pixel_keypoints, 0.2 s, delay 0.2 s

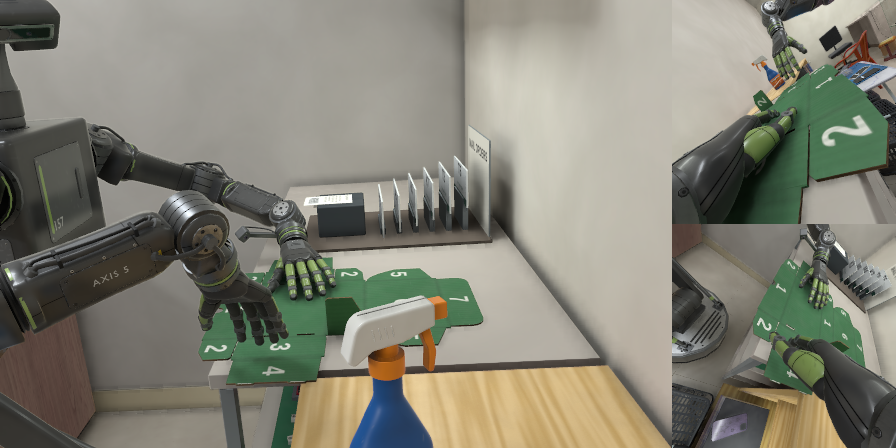R -140 180 825, 7 99 12, 23 -14 96, 20, tips 69 88 87, 31 119 116, 6 127 123, -20 120 117, -43 99 104. L -73 158 1186, 15 97 -18, -17 21 96, 32, tips 67 -90 85, 32 -132 108, 5 -141 114, -21 -133 109, -47 -112 94. Base. Camera 1272, -7 -95 -29

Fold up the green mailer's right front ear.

R341591504343729496359712502t500501500i500501500m500500500r500500500l499503497 L454541500460631508464630504t497508510i501501500m502508505r502504503l500500500 B500500500
